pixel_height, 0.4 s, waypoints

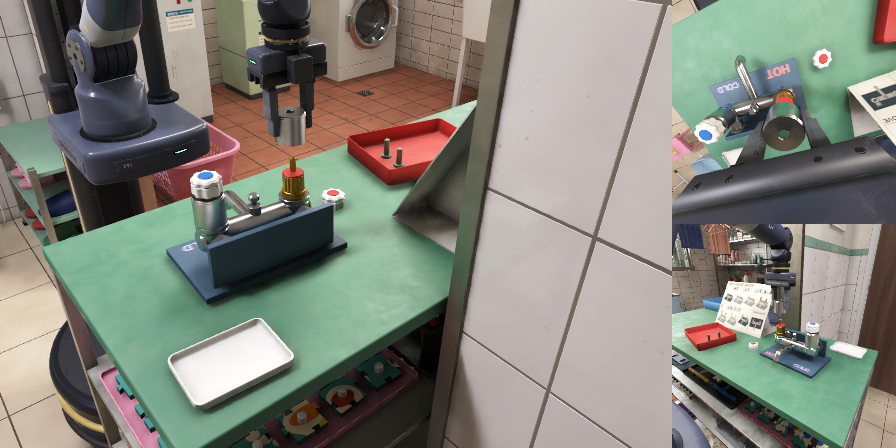R -69 336 824, 0 100 1, 81 -1 58, 49. Base. Camera 552, 0 54 84, 100 -1 0

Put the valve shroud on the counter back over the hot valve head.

R291150169500500500491 B500500500
